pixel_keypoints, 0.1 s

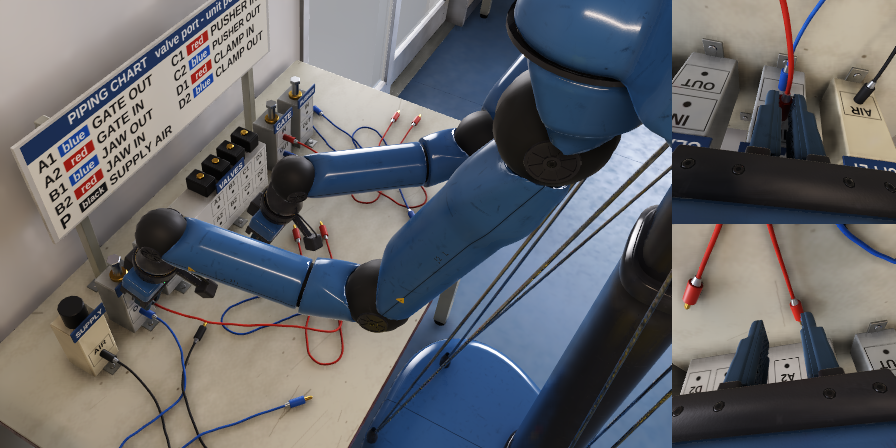R -143 33 1244, -34 48 81, -49 64 -58, 34. L -319 124 1109, -33 49 81, -49 65 -59, 12. Base. Camera 1030, 4 -65 -76

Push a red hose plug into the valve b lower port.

R440478501432510501416538501 L313557502300610504310593501 B500500500
